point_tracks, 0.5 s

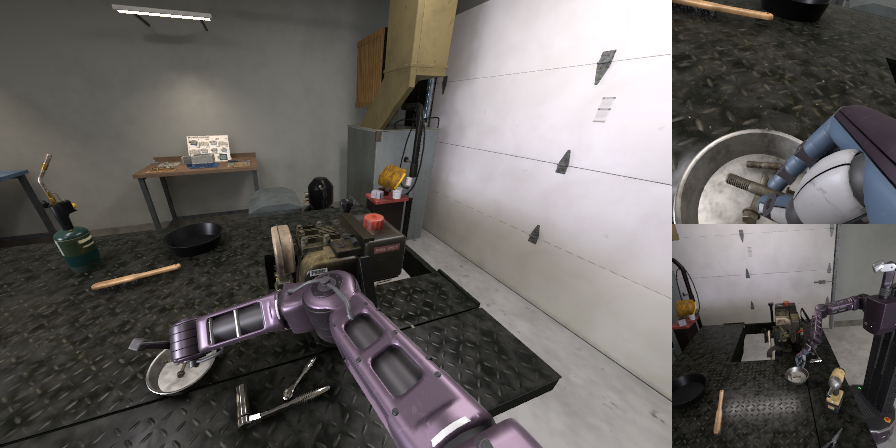R -358 305 556, -45 84 28, -17 -39 90, 0, tips 14 31 105, 14 47 106, 5 37 56, -8 35 49, -18 34 45. Base. Head -32 26. Camera 594, 0 -90 -44
0: (194.3, 317.7, 0.521)
1: (177.4, 359.9, 0.547)
2: (181.0, 352.2, 0.565)
3: (0.014, 0.031, 0.105)
4: (0.014, 0.047, 0.106)
5: (0.005, 0.037, 0.056)
6: (-0.008, 0.035, 0.049)
7: (-0.018, 0.034, 0.045)
base: (0.000, 0.000, 0.000)
head: (-0.553, 0.449)

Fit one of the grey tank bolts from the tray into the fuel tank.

0: (202.9, 284.2, 0.520)
1: (170.5, 323.0, 0.535)
2: (176.9, 317.6, 0.554)
3: (0.015, 0.036, 0.103)
4: (0.015, 0.041, 0.104)
6: (-0.008, 0.036, 0.050)
